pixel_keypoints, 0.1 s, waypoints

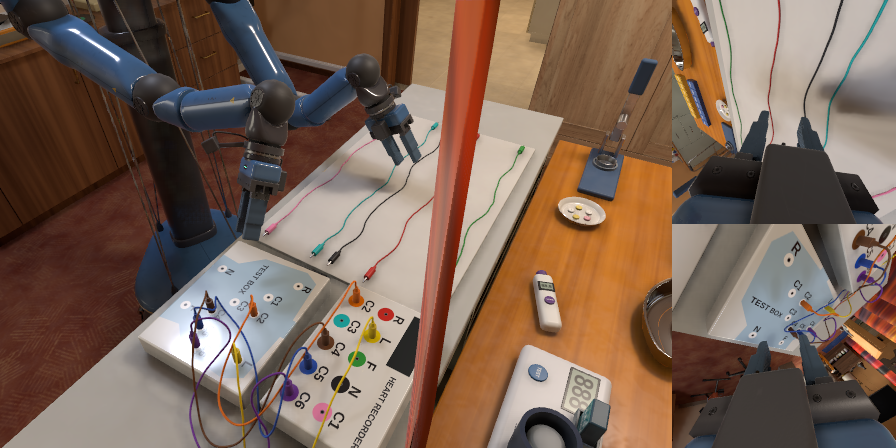R -156 10 793, -22 96 15, 41 23 -88, 43. L 168 -159 1069, 49 77 41, -67 3 74, 43. Base. Camera 677, -1 -75 -66

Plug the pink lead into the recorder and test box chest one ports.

R434410549413500537426510545 L550332540564390549584386551 B500500500
